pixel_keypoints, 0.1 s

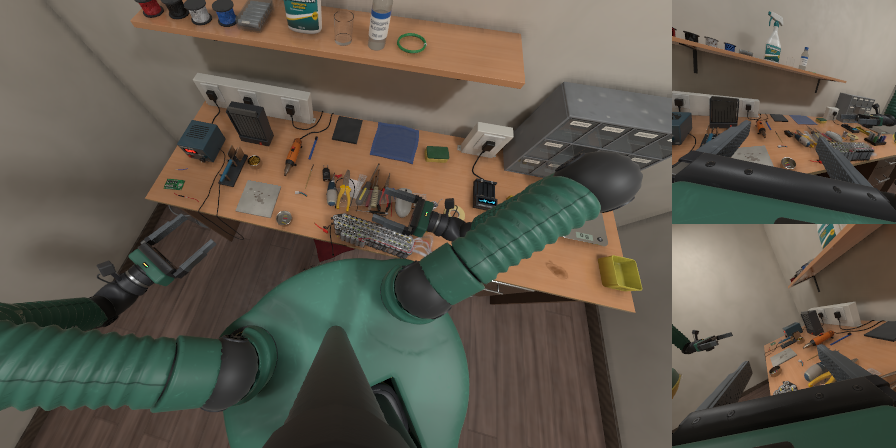R 147 -62 705, -91 -36 23, 42 -76 50, 110. L -388 21 619, 60 -69 39, 79 58 -19, 110. Base. Camera 839, 0 -36 -93

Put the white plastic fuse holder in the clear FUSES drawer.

R583489500538492500552448500 L320559500376531500344490500 B500500500
